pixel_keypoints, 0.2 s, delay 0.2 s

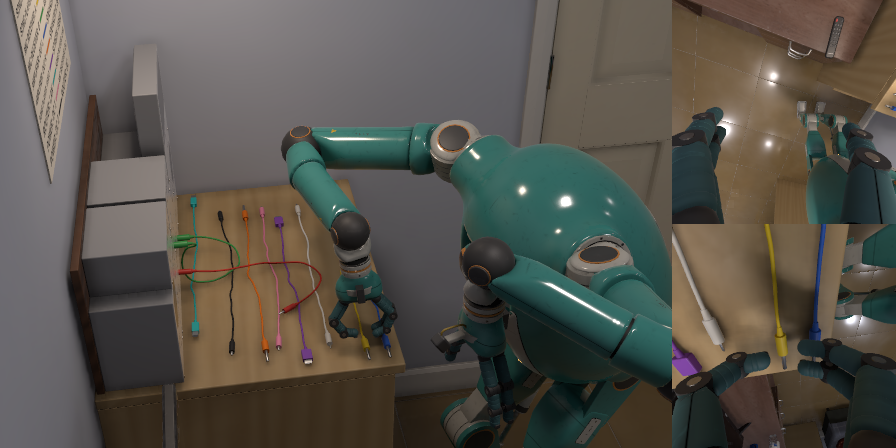R 59 221 1883, 13 89 44, 99 -16 3, 26, tips 0 -22 129, 12 21 131, -12 21 130. L 213 244 1449, 1 81 58, -42 -53 74, 126, tips 0 75 145, 12 -74 147, -12 -74 147. Base. Camera 1305, -1 -81 -58

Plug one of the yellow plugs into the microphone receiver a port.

R518604510519682511537675511t500504501i500496500m500495500 L644648500 B500500500
